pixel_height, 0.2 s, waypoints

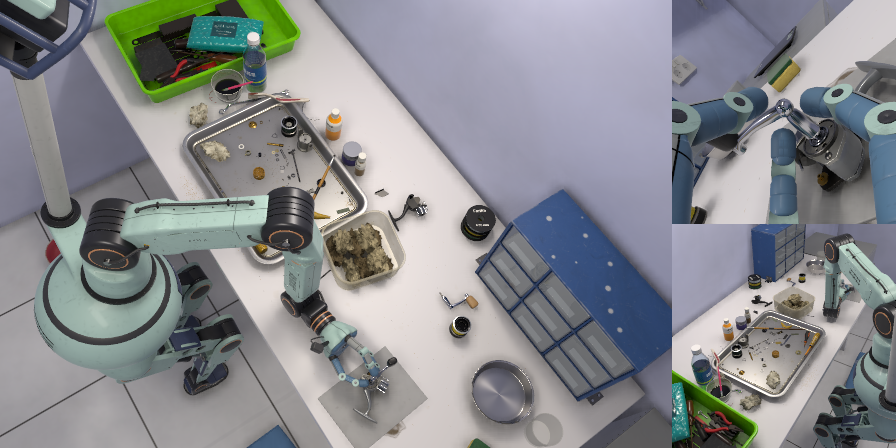R 188 1448 346, 66 -6 -75, -13 97 -19, 25, tips 0 -20 147, 18 10 146, -18 10 147. Camera 1513, 7 89 45, 100 -7 0

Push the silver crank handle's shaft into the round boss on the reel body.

R367370067506500505499t500500500i500500500m500500500
